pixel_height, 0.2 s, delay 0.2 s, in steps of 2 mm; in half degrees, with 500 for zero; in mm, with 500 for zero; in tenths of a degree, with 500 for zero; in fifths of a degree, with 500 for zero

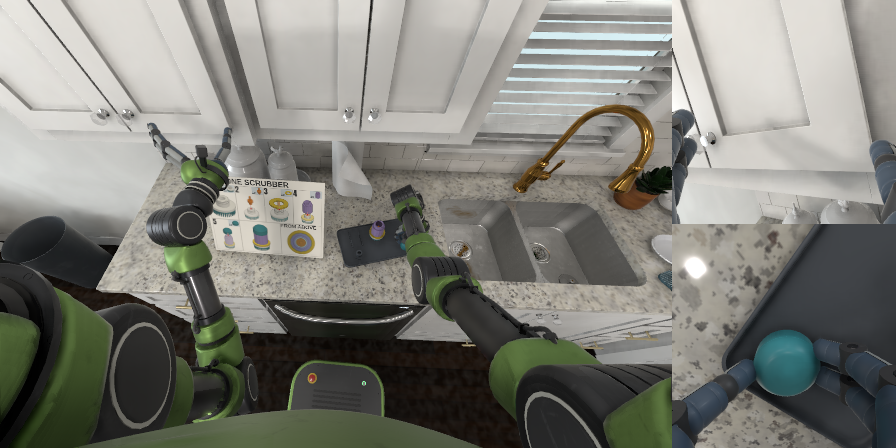R 279 886 483, 0 100 0, -82 0 57, 41, tips 0 -28 144, 12 29 147, -12 30 146. L -319 380 486, -39 -21 90, 83 34 44, 126, tips 0 75 145, 12 -74 147, -12 -74 147. Base. Head 5 57. Camera 1828, 0 84 54, 100 0 0

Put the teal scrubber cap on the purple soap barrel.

R406242478498494500486t500531487i500473491m500472491 L192132724i500500500m500500500 B500500500
